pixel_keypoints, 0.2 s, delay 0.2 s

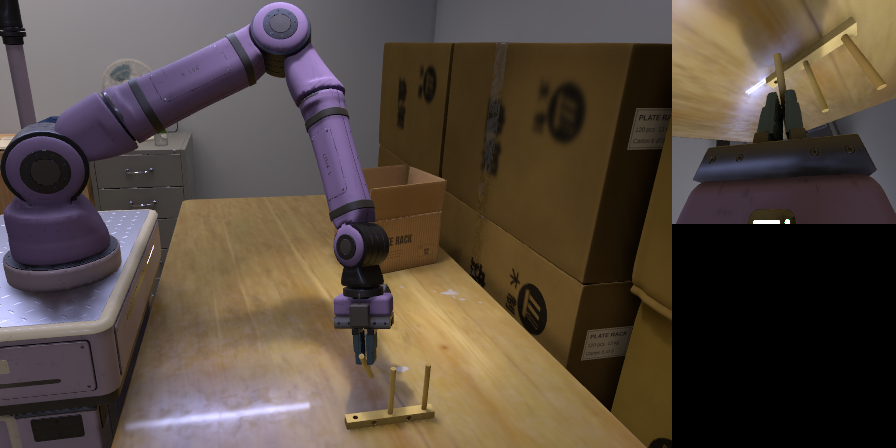R 52 225 854, 4 100 0, 97 -4 -24, 8. Camera 605, 2 -94 -34

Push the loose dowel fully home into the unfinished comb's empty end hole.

R519590503519698472532697480
